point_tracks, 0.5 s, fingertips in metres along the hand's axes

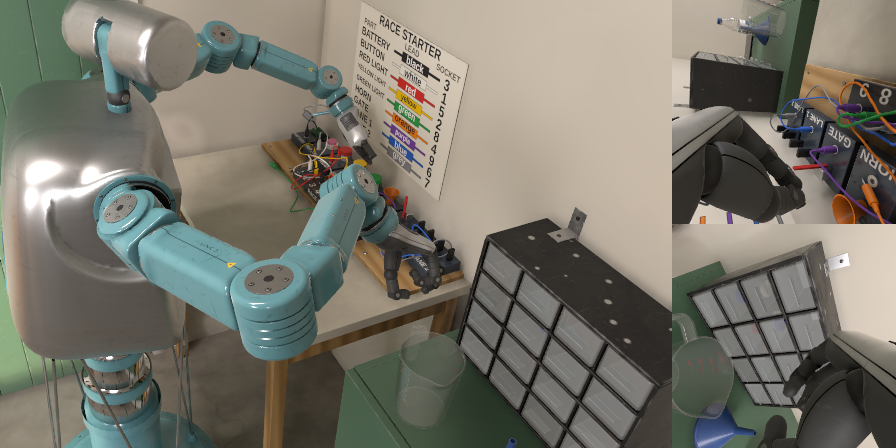R 133 123 1061, 14 98 14, 90 -18 41, 12, tips 17 28 107, 17 66 108, 7 43 74. L 85 -167 1660, 46 60 65, -31 -57 76, 0, tips 14 -39 125, 18 -50 125, 6 -43 73. Base. Camera 994, 9 -81 -58
0: (407.3, 226.0, 1.044)
1: (407.9, 299.9, 1.054)
2: (424.3, 295.4, 1.067)
3 thumb: (0.017, 0.028, 0.107)
4 index: (0.017, 0.066, 0.108)
5 middle: (0.007, 0.043, 0.074)
10: (347.0, 125.2, 1.582)
11: (366.6, 156.1, 1.668)
12: (369.4, 159.9, 1.653)
13 thumb: (0.014, -0.039, 0.125)
14 index: (0.018, -0.050, 0.125)
15 middle: (0.006, -0.043, 0.073)
base: (0.000, 0.000, 0.000)

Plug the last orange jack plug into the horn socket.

0: (407.4, 226.1, 1.044)
1: (407.9, 299.9, 1.054)
2: (424.4, 295.4, 1.067)
4 index: (0.017, 0.067, 0.108)
10: (353.5, 154.4, 1.601)
11: (370.5, 178.8, 1.698)
12: (374.9, 182.5, 1.685)
13 thumb: (0.014, -0.042, 0.124)
14 index: (0.018, -0.052, 0.125)
15 middle: (0.006, -0.044, 0.073)
